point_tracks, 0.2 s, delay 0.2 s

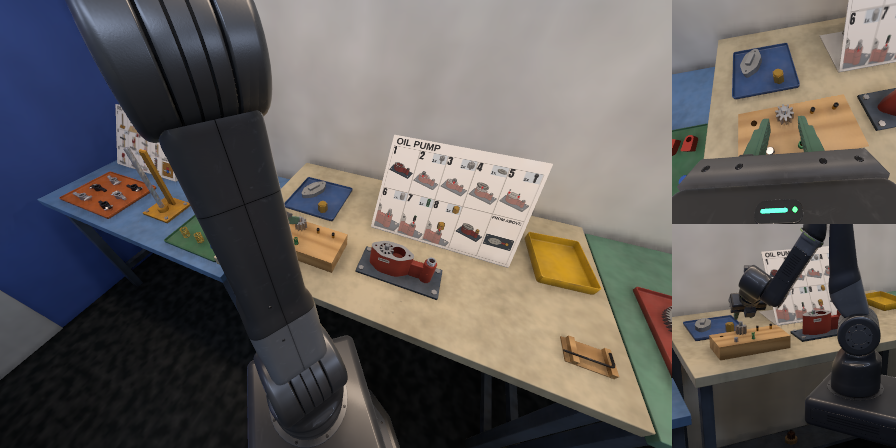R -134 -20 723, 37 4 93, 86 35 -36, 40. Camera 1477, 0 -72 -69
0: (259.7, 212.7, 0.612)
1: (278.8, 212.4, 0.734)
2: (295.8, 219.7, 0.713)

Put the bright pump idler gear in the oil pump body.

0: (265.4, 213.0, 0.632)
1: (283.1, 212.6, 0.754)
2: (299.7, 219.7, 0.733)
